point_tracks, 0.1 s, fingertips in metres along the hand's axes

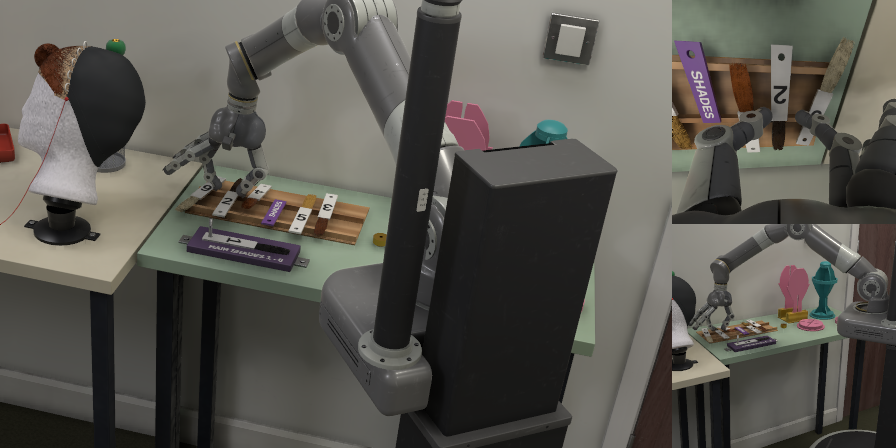R -222 -84 2160, -18 85 50, -96 -26 9, 31, tips 0 -28 176, 30 124 157, 0 26 178, -30 124 157. Base. Camera 1059, 9 -87 -49
0: (236.6, 131.5, 2.100)
1: (240.3, 185.8, 2.158)
2: (217.2, 179.5, 2.163)
3 thumb: (0.000, -0.028, 0.176)
4 index: (0.030, 0.124, 0.157)
5 middle: (0.000, 0.026, 0.178)
6 ring: (-0.030, 0.124, 0.157)
base: (0.000, 0.000, 0.000)

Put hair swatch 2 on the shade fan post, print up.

0: (236.4, 135.4, 2.105)
1: (240.2, 189.6, 2.162)
2: (217.0, 183.2, 2.167)
3 thumb: (0.000, -0.029, 0.176)
5 middle: (0.000, 0.025, 0.178)
